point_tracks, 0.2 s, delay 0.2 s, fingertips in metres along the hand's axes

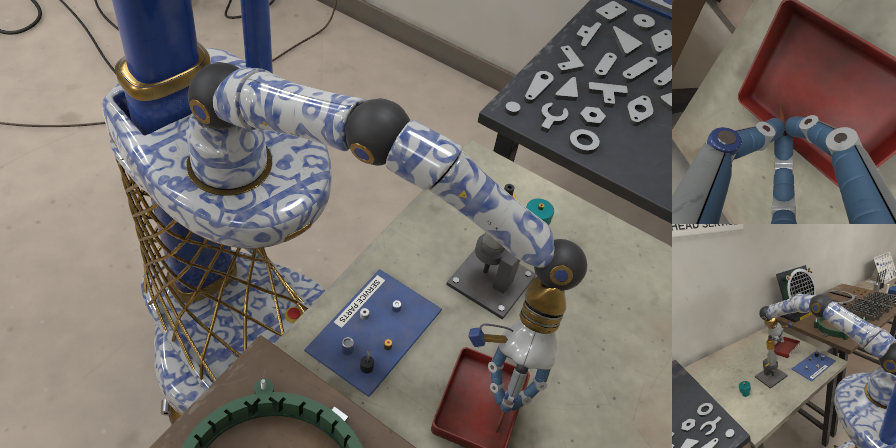R 272 279 1266, -21 88 43, 34 -35 87, 3, tips 0 -8 147, 9 5 147, -9 5 147. Base. Camera 1213, 2 -62 -78
0: (531.1, 337.8, 1.214)
1: (506.2, 403.7, 1.256)
2: (508.4, 395.9, 1.276)
3 thumb: (0.000, -0.008, 0.147)
4 index: (0.009, 0.005, 0.147)
5 middle: (-0.009, 0.005, 0.147)
base: (0.000, 0.000, 0.000)

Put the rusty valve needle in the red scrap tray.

0: (533.3, 331.4, 1.201)
1: (507.0, 400.1, 1.238)
2: (511.5, 387.7, 1.270)
3 thumb: (0.000, -0.018, 0.146)
4 index: (0.017, 0.009, 0.147)
5 middle: (-0.017, 0.009, 0.147)
